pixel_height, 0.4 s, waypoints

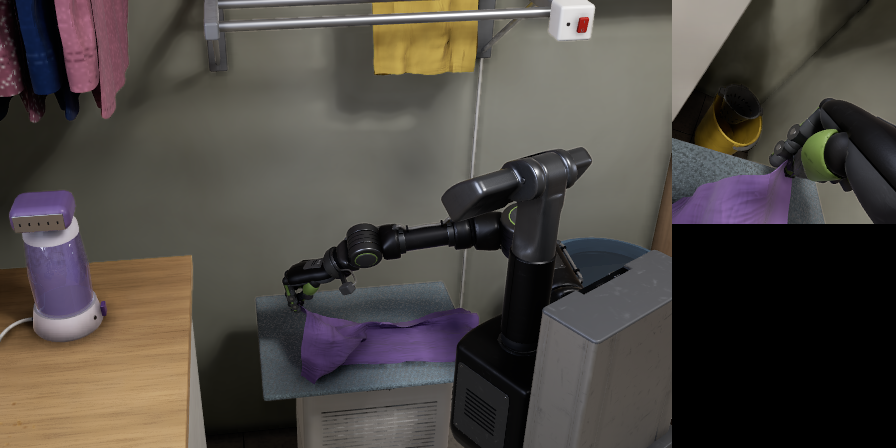R -87 991 1388, -17 98 6, -94 -17 30, 0, tips 3 50 108, 23 45 107, 9 56 116, -12 48 55, -26 46 51. Camera 1149, 0 50 87, 100 1 0

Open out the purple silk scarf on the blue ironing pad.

R270307070506535515500t519533481i498493496m494475486r500499500l500500500
